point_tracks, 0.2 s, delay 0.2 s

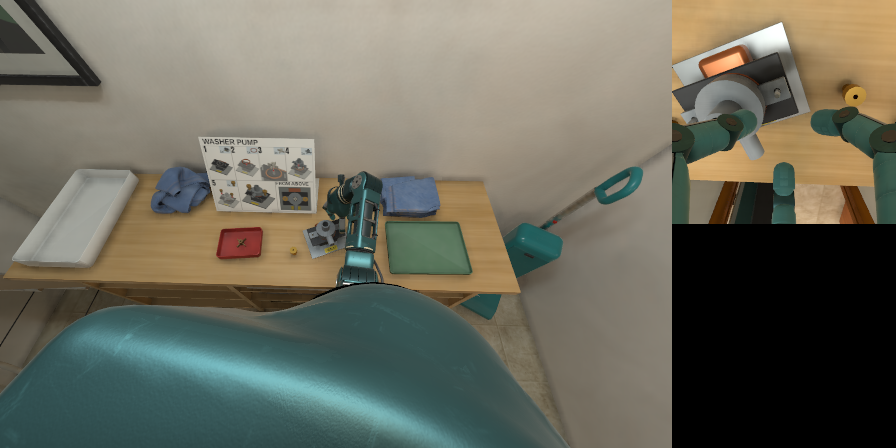R 19 -11 869, 0 50 86, 88 42 -24, 49, tips 0 -33 152, 28 16 152, -28 16 152. Base. Camera 885, 0 -50 -87
0: (341.1, 199.7, 0.765)
1: (331.8, 215.7, 0.877)
2: (349.1, 223.8, 0.861)
3: (0.000, -0.033, 0.152)
4: (0.028, 0.016, 0.152)
5: (-0.028, 0.016, 0.152)
base: (0.000, 0.000, 0.000)

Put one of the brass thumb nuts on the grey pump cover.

0: (364.2, 207.7, 0.807)
1: (353.0, 221.4, 0.921)
2: (369.1, 230.5, 0.901)
